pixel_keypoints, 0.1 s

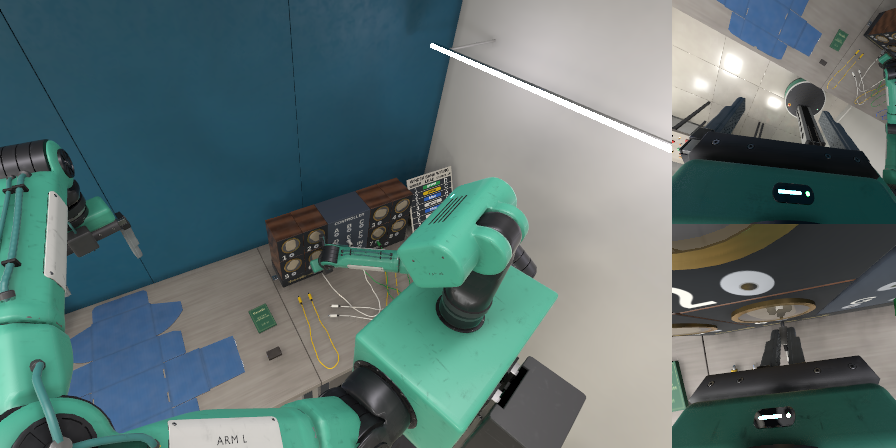R -67 183 1532, -23 32 92, 89 -31 33, 11. L -405 77 633, -1 71 70, 71 -49 50, 110. Base. Camera 1283, 1 -71 -70

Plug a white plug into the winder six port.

R488552503481563504484561501 L231490498303535499225597499
